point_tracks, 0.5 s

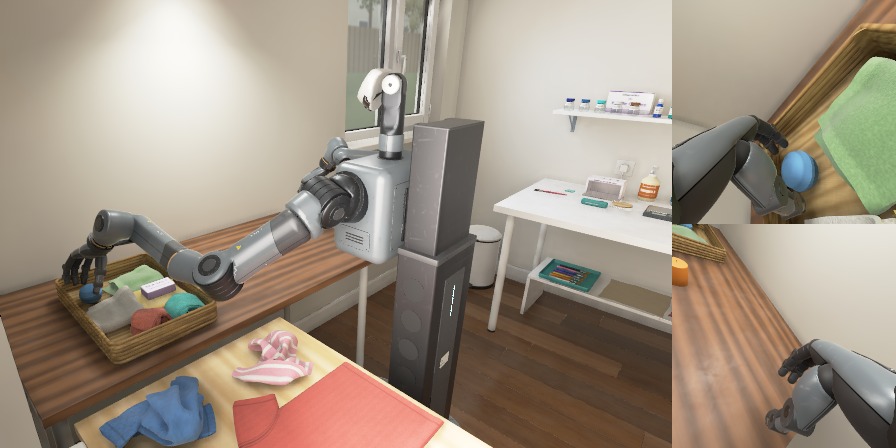R -88 -91 1605, 5 94 34, -96 -5 28, 50, tips 17 14 124, 27 80 125, 6 80 125, -16 80 121. L -681 166 1150, -20 97 11, 83 23 -51, 70, tips 16 -3 124, 27 -90 125, 6 -90 124, -16 -90 121. Base. Camera 1378, 2 -93 -36
0: (309.9, 168.5, 1.564)
1: (320.6, 199.7, 1.595)
2: (303.5, 199.0, 1.614)
3: (0.017, 0.014, 0.124)
4: (0.027, 0.080, 0.125)
5: (0.006, 0.080, 0.125)
6: (-0.016, 0.080, 0.121)
10: (93.2, 241.1, 1.137)
11: (95.9, 288.4, 1.127)
12: (78.8, 278.6, 1.173)
13: (0.016, -0.003, 0.124)
14: (0.027, -0.090, 0.125)
15: (0.006, -0.090, 0.124)
16: (-0.016, -0.090, 0.121)
base: (0.000, 0.000, 0.000)

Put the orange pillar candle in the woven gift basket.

0: (309.9, 168.5, 1.564)
1: (320.7, 199.7, 1.595)
2: (303.4, 199.0, 1.614)
3: (0.017, 0.013, 0.124)
4: (0.026, 0.079, 0.125)
5: (0.006, 0.079, 0.125)
6: (-0.015, 0.079, 0.121)
10: (92.1, 223.2, 1.120)
11: (95.1, 271.2, 1.109)
12: (77.6, 261.8, 1.156)
13: (0.016, -0.002, 0.124)
14: (0.028, -0.090, 0.125)
